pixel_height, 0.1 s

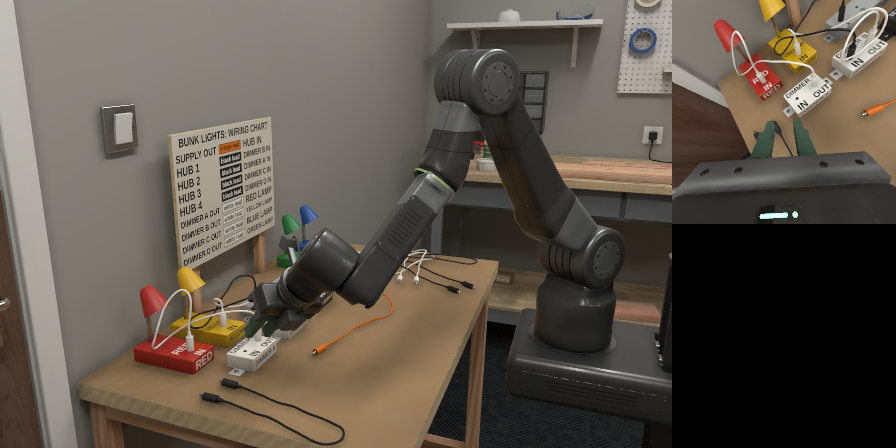R -137 456 947, -53 73 42, 78 23 58, 26. Base. Camera 567, 0 27 96, 100 1 0

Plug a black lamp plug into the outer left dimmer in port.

R260338097512475498500 B500500500
